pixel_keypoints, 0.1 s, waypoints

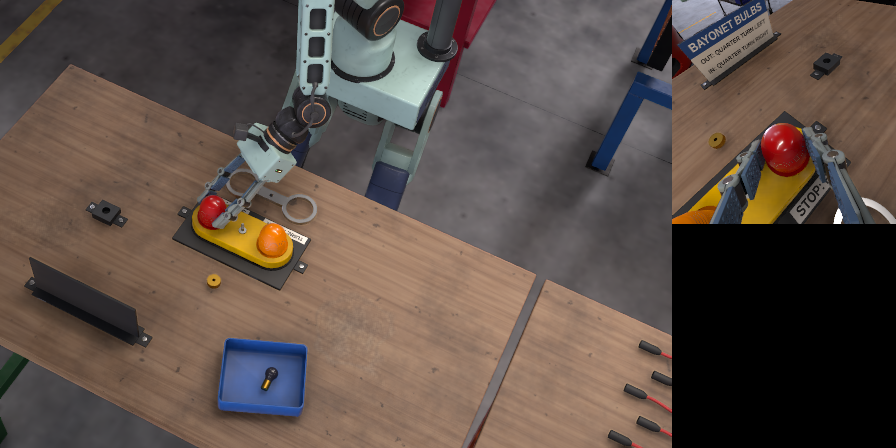R -233 -33 1920, -67 67 33, -51 -74 45, 52. Camera 1646, 10 -56 -82

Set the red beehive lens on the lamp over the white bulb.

R419410500390498498370449502
